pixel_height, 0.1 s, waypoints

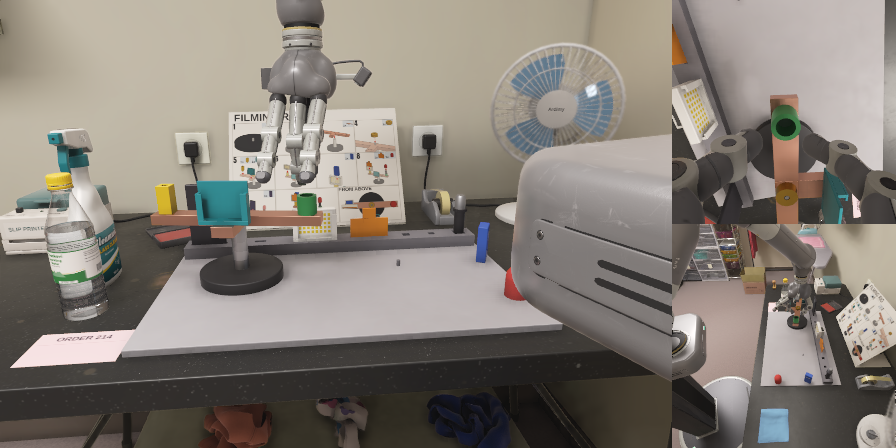R -50 128 705, -1 100 -4, -17 -4 -99, 35, tips 0 -31 175, 30 122 159, 0 27 178, -30 120 161. Camera 330, -1 30 95, 100 2 0

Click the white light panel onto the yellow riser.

R306156217499530499495t500504500i500503497m500498500r500505496
